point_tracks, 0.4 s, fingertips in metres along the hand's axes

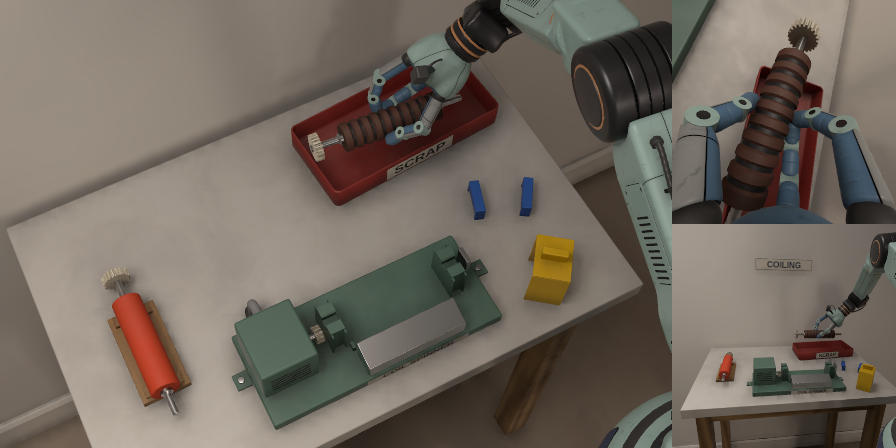R 70 -157 1424, -65 56 51, -35 -82 45, 28, tips 0 -37 148, 7 13 143, -4 13 142. Base. Camera 2109, -1 -48 -88
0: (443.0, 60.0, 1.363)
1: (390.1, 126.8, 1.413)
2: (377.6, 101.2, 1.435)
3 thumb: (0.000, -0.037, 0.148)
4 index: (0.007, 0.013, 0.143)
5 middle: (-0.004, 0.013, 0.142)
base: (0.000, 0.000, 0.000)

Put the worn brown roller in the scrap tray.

0: (442.6, 29.2, 1.403)
1: (387.2, 88.4, 1.459)
2: (379.8, 71.0, 1.473)
3 thumb: (0.000, 0.005, 0.128)
4 index: (-0.011, -0.011, 0.125)
5 middle: (0.014, -0.011, 0.123)
